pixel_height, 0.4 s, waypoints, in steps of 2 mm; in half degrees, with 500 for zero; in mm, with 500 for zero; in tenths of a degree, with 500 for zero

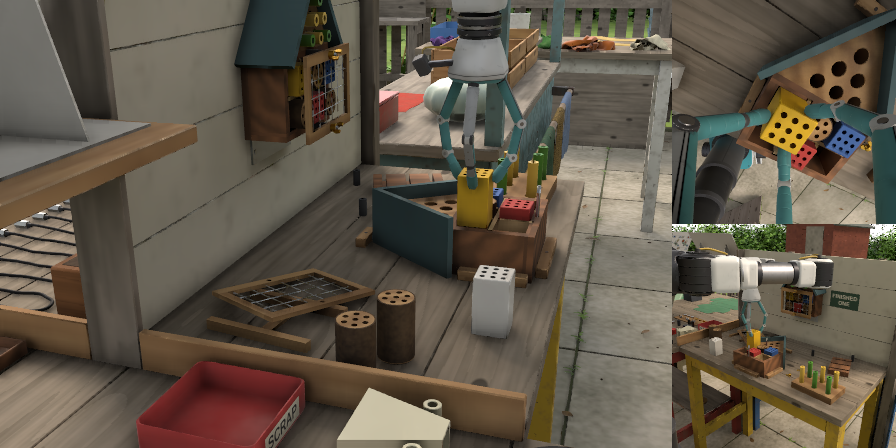R 198 315 1080, 2 100 5, 35 -5 94, 43, tips 0 -22 198, 27 16 199, -26 15 199. Base. Camera 1310, -1 34 94, 100 2 0

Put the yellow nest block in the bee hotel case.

R475184491500500500485t500509498i474492493m526493493 B500500500
